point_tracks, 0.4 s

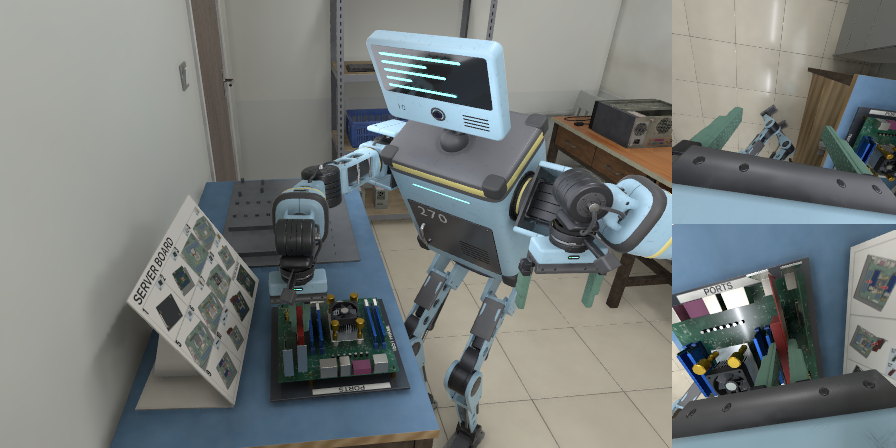R -75 208 969, 0 88 47, -99 5 -9, 13. L 392 136 840, 2 88 48, -100 2 0, 110. Base. Camera 751, -1 -88 -48
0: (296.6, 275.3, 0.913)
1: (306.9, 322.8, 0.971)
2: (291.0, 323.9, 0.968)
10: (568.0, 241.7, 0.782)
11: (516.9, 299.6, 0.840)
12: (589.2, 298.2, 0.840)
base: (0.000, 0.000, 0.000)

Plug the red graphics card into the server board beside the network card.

0: (296.1, 276.1, 0.912)
1: (303.5, 323.6, 0.970)
2: (293.8, 324.3, 0.968)
10: (567.6, 242.3, 0.781)
11: (516.6, 300.2, 0.839)
12: (588.9, 298.7, 0.839)
